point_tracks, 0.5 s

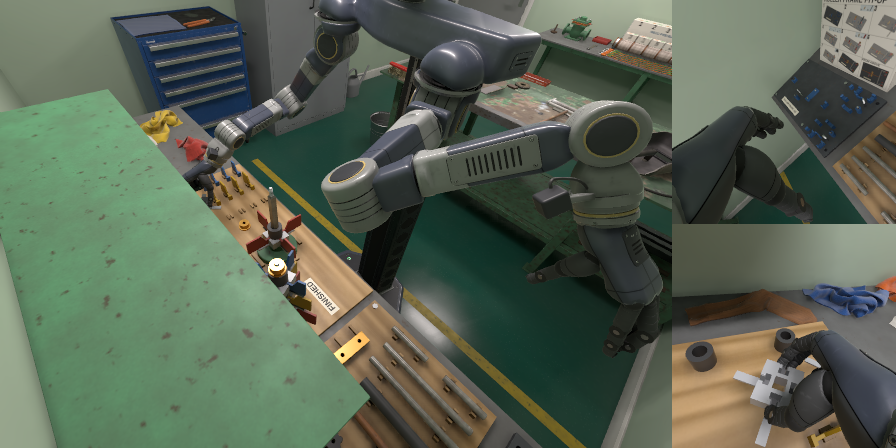R -434 -67 971, -4 92 38, -100 0 -9, 50, tips 14 13 125, 23 78 126, 6 78 125, -10 41 58, -21 41 53. L 325 118 424, -7 67 74, -51 -66 55, 96, tips 15 12 123, 21 -106 124, 4 -106 125, -13 -107 122, -28 -104 102. Base. Camera 791, 7 -67 -74
0: (191.9, 163.8, 0.926)
1: (208.7, 201.9, 0.974)
2: (185.6, 201.7, 0.968)
3: (0.014, 0.013, 0.125)
4: (0.023, 0.078, 0.126)
5: (0.006, 0.078, 0.125)
6: (-0.010, 0.041, 0.058)
7: (-0.021, 0.041, 0.053)
10: (640.8, 257.3, 0.336)
11: (534.3, 277.0, 0.456)
12: (613.6, 345.7, 0.392)
13: (0.015, 0.012, 0.123)
14: (0.021, -0.106, 0.124)
15: (0.004, -0.106, 0.125)
16: (-0.013, -0.107, 0.122)
17: (-0.028, -0.104, 0.102)
base: (0.000, 0.000, 0.000)

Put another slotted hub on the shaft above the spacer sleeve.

0: (206.1, 142.4, 0.826)
1: (227.0, 183.7, 0.882)
2: (206.6, 187.3, 0.866)
3: (0.017, 0.034, 0.121)
4: (0.022, 0.067, 0.124)
5: (0.006, 0.067, 0.123)
6: (-0.010, 0.043, 0.056)
7: (-0.021, 0.042, 0.051)
10: (641.2, 257.5, 0.336)
11: (534.6, 277.1, 0.457)
12: (614.0, 345.9, 0.393)
